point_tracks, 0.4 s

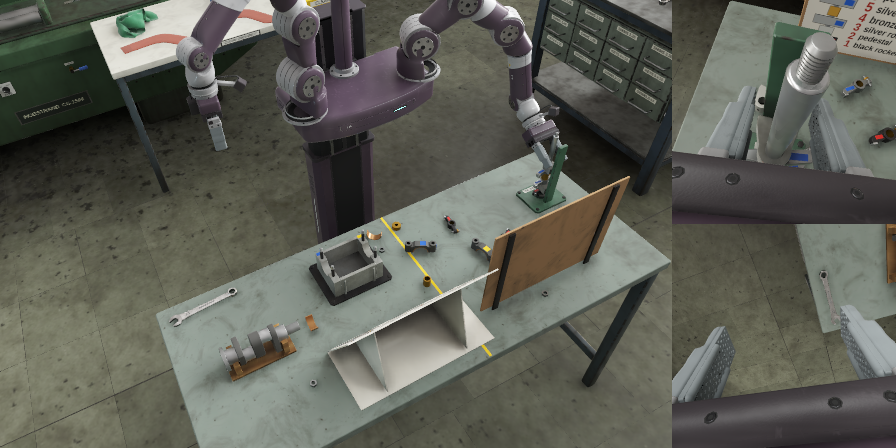R -305 -232 1420, 7 67 74, 33 68 -66, 94. L 685 -197 1736, 42 89 -15, -89 37 -26, 49. Base. Camera 1364, -7 -68 -73
0: (204.3, 92.5, 1.332)
1: (211.7, 119.8, 1.457)
2: (220.0, 145.3, 1.382)
10: (535.8, 126.6, 1.754)
11: (545.4, 163.6, 1.727)
12: (562.7, 156.1, 1.744)
base: (0.000, 0.000, 0.000)

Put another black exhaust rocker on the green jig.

0: (204.2, 92.5, 1.332)
1: (211.7, 119.7, 1.457)
2: (220.0, 145.3, 1.383)
10: (541.3, 106.5, 1.697)
11: (551.2, 144.5, 1.669)
12: (569.0, 137.0, 1.687)
